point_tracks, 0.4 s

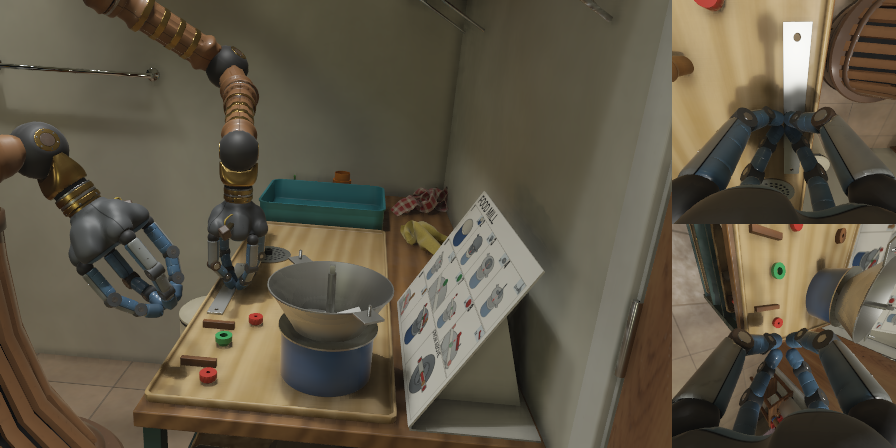R -269 117 886, 57 79 22, 57 -19 -80, 16, tips 0 -17 178, 18 0 179, 0 18 179, -17 1 179. L -214 121 1233, -7 95 30, -75 15 -64, 7, tips 0 13 177, 14 0 178, 0 -14 177, -14 0 178. Base. Camera 1337, 6 -95 -31
0: (110.9, 237.7, 0.860)
1: (158.1, 299.4, 0.901)
2: (165.6, 297.4, 0.872)
3: (0.000, -0.017, 0.178)
4: (0.018, 0.000, 0.179)
5: (0.000, 0.018, 0.179)
6: (-0.017, 0.001, 0.179)
10: (236.8, 226.4, 1.197)
11: (230.5, 280.5, 1.225)
12: (241.3, 277.9, 1.242)
13: (0.000, 0.013, 0.177)
14: (0.014, 0.000, 0.178)
15: (0.000, -0.014, 0.177)
16: (-0.014, 0.000, 0.178)
base: (0.000, 0.000, 0.000)

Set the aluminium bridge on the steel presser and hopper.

0: (111.2, 237.8, 0.860)
1: (158.3, 299.6, 0.901)
2: (165.9, 297.6, 0.872)
6: (-0.018, 0.000, 0.180)
10: (246.3, 228.6, 1.192)
11: (238.8, 283.2, 1.218)
12: (251.7, 279.9, 1.239)
13: (0.000, 0.016, 0.180)
14: (0.016, 0.000, 0.179)
15: (0.000, -0.016, 0.179)
16: (-0.016, 0.000, 0.179)
